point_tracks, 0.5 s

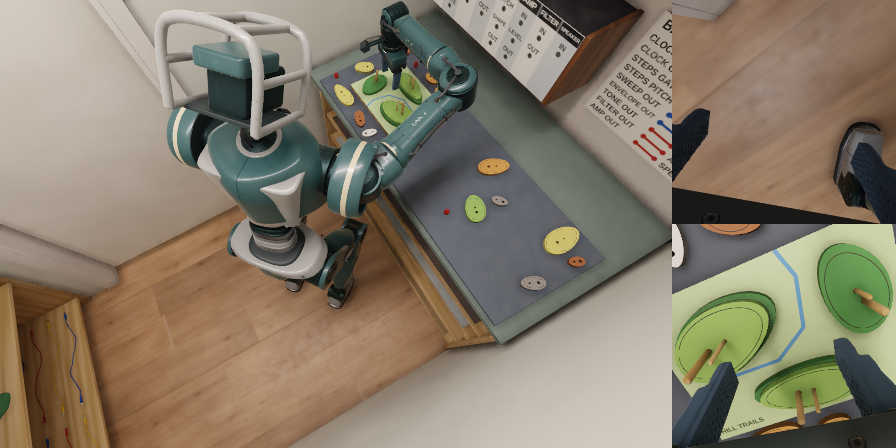R 179 -485 1092, 9 37 93, -34 -86 37, 75. L -388 -84 1624, 8 37 92, 93 31 -20, 110. Base. Camera 1773, -8 -38 -92
0: (391.7, 44.4, 0.981)
1: (395.1, 86.1, 1.074)
2: (383.6, 66.0, 1.110)
10: (247.9, 194.9, 1.513)
11: (267.6, 209.9, 1.611)
12: (244.2, 202.0, 1.638)
base: (0.000, 0.000, 0.000)

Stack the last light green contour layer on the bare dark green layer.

0: (422.7, 77.3, 0.924)
1: (413.8, 119.4, 1.019)
2: (419.3, 95.6, 1.051)
